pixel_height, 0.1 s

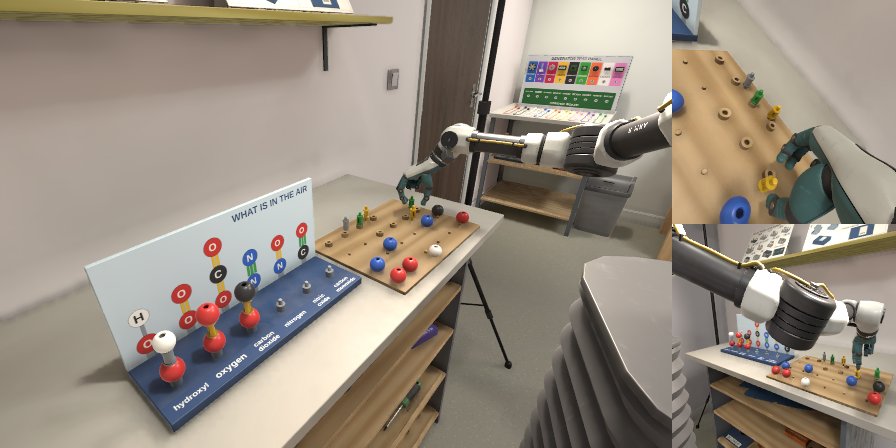R 231 440 996, 0 100 0, -93 0 36, 39, tips 15 20 124, 24 75 125, 6 74 125, -10 40 66, -22 39 59. Base. Camera 520, -1 46 89, 100 2 0

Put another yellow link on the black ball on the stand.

R413205061500500500491t501510498i500495499m500495498r500500499l500501500 B500500500
